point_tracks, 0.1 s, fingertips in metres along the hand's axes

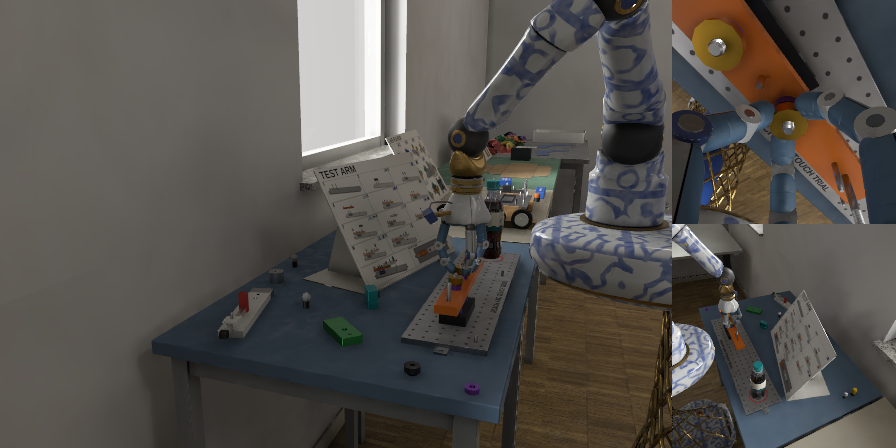R 249 84 1101, 2 97 23, -2 -23 97, 18, tips 0 -15 145, 19 6 146, -14 7 145. Base. Camera 445, -2 -97 -24
0: (465.0, 205.9, 1.073)
1: (465.4, 269.3, 1.082)
2: (460.7, 263.3, 1.119)
3 thumb: (0.000, -0.015, 0.145)
4 index: (0.019, 0.006, 0.146)
5 middle: (-0.014, 0.007, 0.145)
base: (0.000, 0.000, 0.000)

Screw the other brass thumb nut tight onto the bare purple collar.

0: (464.5, 205.4, 1.074)
1: (464.0, 267.3, 1.092)
2: (461.1, 264.2, 1.111)
3 thumb: (0.000, -0.010, 0.143)
4 index: (0.009, 0.003, 0.143)
5 middle: (-0.007, 0.003, 0.142)
